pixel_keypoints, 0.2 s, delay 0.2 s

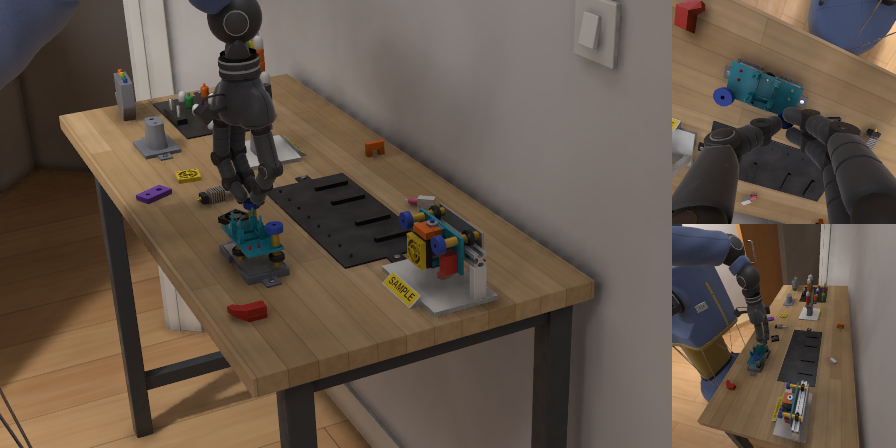R -127 -52 1679, 6 90 43, -67 -28 68, 2, tips 0 -14 177, 15 8 176, -15 13 178. Base. Camera 759, -5 -90 -42

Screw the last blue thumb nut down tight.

R407337500415455497414445503t500500499i500513506m500497499 B500500500
